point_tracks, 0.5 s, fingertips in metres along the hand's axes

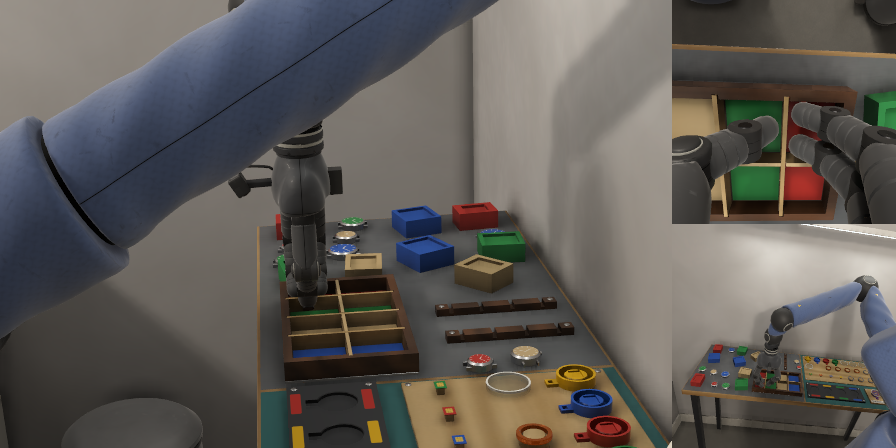R -36 78 1388, 5 93 36, -5 -35 93, 9, tips 0 -16 176, 15 16 177, -15 16 178. Base. Camera 550, -5 -95 -32
0: (300.6, 195.1, 1.345)
1: (306.5, 291.2, 1.374)
2: (305.9, 281.6, 1.402)
3 thumb: (0.000, -0.016, 0.176)
4 index: (0.015, 0.016, 0.177)
5 middle: (-0.015, 0.016, 0.178)
base: (0.000, 0.000, 0.000)

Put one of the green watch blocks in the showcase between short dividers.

0: (345.0, 149.9, 1.370)
1: (351.5, 254.4, 1.369)
2: (347.8, 228.7, 1.453)
3 thumb: (0.000, -0.047, 0.176)
4 index: (0.015, 0.046, 0.178)
5 middle: (-0.015, 0.046, 0.178)
